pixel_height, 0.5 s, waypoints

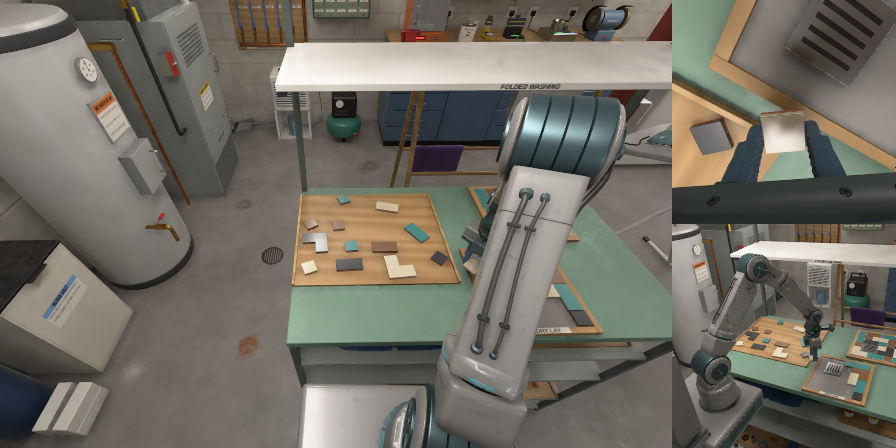R 382 651 472, 0 100 0, 60 0 -80, 38. Base. Camera 717, 0 72 69, 100 0 0

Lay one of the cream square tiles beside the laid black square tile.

R553299063500552500490 B500500500
